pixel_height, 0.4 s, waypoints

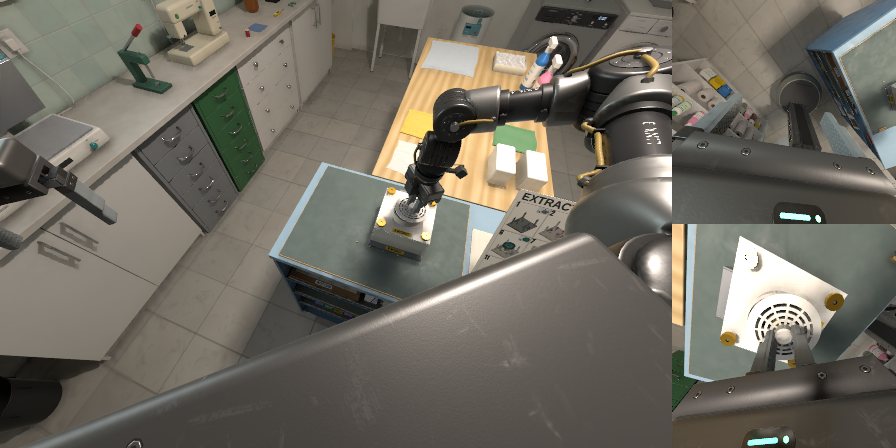R 230 575 425, 0 100 0, 29 0 -96, 22. L -386 287 174, 0 100 0, 94 0 34, 110. Base. Head -20 58. Camera 740, 0 85 53, 100 0 0

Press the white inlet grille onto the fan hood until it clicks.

R410202159501500500478 L058226453 B500500500 E501500
